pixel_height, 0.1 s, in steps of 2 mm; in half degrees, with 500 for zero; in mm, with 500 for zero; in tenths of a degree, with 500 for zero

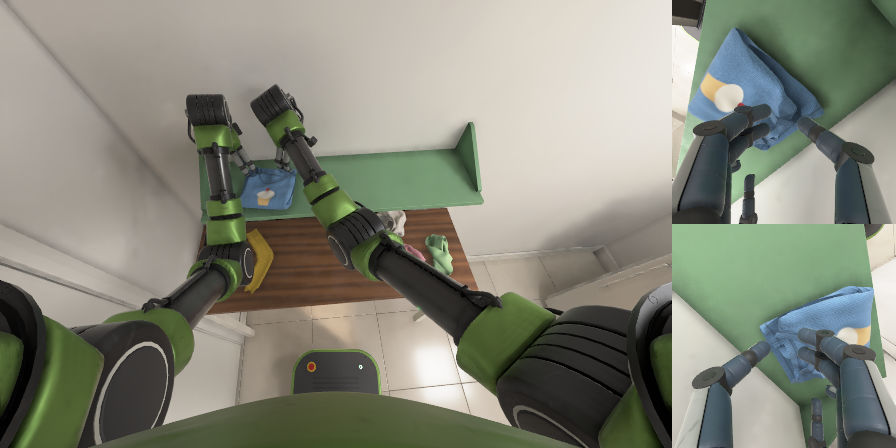R -143 567 576, -13 99 -1, -36 -5 -93, 29, tips 0 -24 145, 12 23 147, -12 22 146. L -279 570 562, 18 98 1, -55 9 83, 28, tips 0 23 146, 12 -22 146, -12 -22 146. Base. Camera 1830, 0 85 52, 100 0 0

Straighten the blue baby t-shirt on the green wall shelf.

R290162631497520503500t500499500i500500501m500499500 L245167627497484494501t500500500i500500500m500500500
